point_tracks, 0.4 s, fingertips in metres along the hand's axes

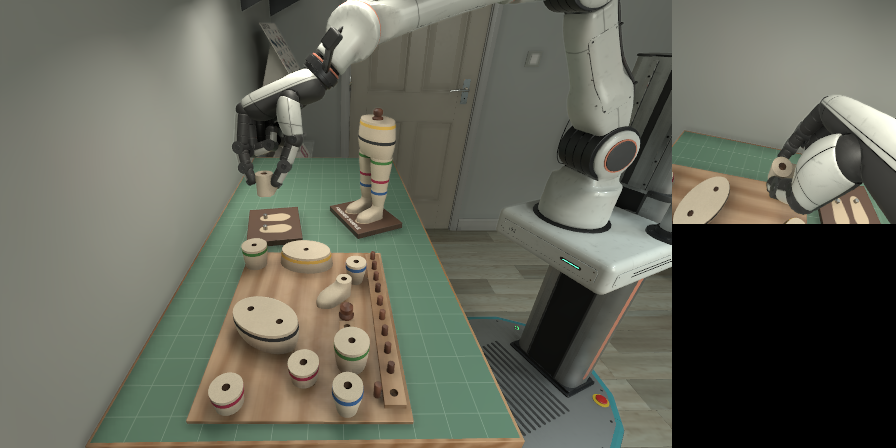R -129 -87 612, -11 98 17, -98 -13 14, 12, tips 22 43 176, 22 90 178, 9 64 89, -15 61 79, -31 60 72. Base. Camera 492, 1 -87 -50
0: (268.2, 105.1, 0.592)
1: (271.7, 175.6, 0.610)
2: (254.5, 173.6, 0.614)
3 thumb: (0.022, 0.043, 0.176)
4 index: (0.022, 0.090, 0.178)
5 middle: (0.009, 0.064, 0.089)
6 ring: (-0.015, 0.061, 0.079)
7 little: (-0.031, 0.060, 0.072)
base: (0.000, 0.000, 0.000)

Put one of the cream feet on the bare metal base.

0: (270.0, 96.3, 0.642)
1: (264.1, 160.8, 0.664)
2: (256.1, 158.8, 0.672)
3 thumb: (0.022, 0.061, 0.171)
4 index: (0.024, 0.072, 0.173)
5 middle: (0.009, 0.063, 0.089)
6 ring: (-0.015, 0.062, 0.079)
